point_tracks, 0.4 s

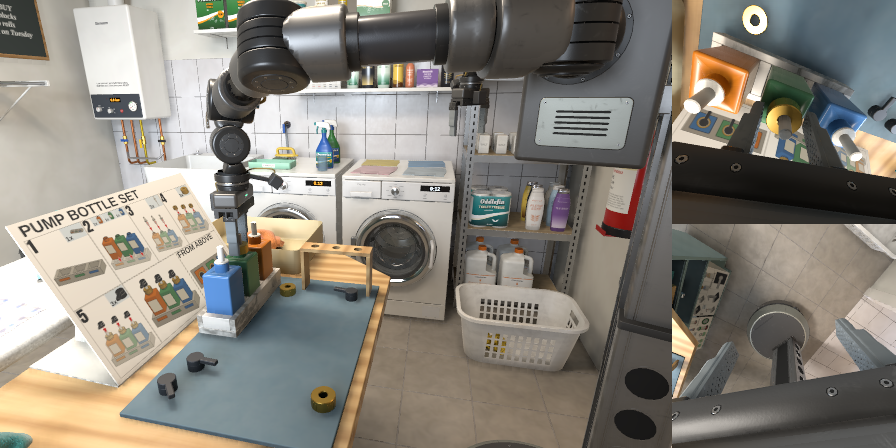R 395 -280 1199, 2 95 32, 86 -18 47, 110. L -202 44 832, 1 96 29, -9 29 -95, 45. Base. Camera 453, -1 -95 -32
0: (470.1, 87.4, 1.161)
1: (450.9, 131.1, 1.168)
2: (481.5, 128.3, 1.230)
10: (232.7, 187.5, 0.797)
11: (232.6, 249.7, 0.801)
12: (242.5, 238.9, 0.863)
base: (0.000, 0.000, 0.000)

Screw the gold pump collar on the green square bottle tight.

0: (470.1, 87.6, 1.161)
1: (450.9, 131.3, 1.168)
2: (481.5, 128.4, 1.230)
10: (232.9, 188.2, 0.797)
11: (247.4, 248.3, 0.812)
12: (228.8, 241.4, 0.853)
